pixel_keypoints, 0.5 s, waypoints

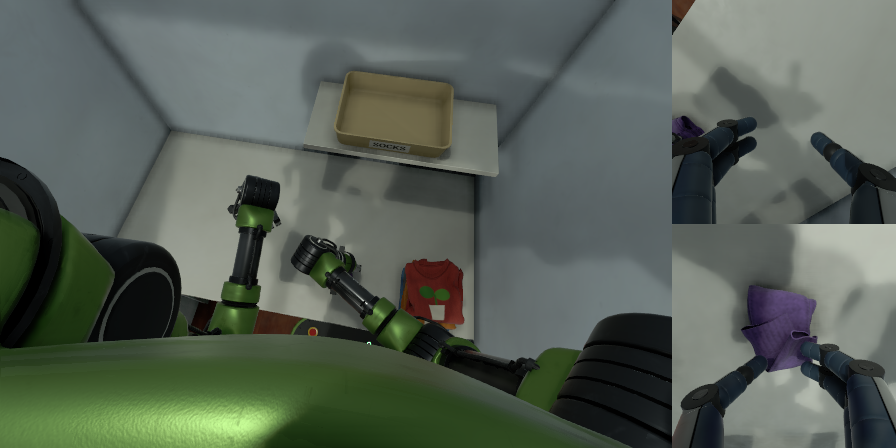R 15 134 926, 3 23 97, -99 -13 6, 34, tips 0 -26 145, 12 25 147, -12 25 147. L -204 -32 880, 0 40 92, -52 -79 34, 56, tips 0 37 146, 12 -36 147, -12 -36 147. Base. Camera 967, 0 -40 -92

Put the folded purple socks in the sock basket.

R504552544511570532495567532t500500500i500500500m500500500 L421453500426470498436495502t500501500i500500500m500500500 B500500500
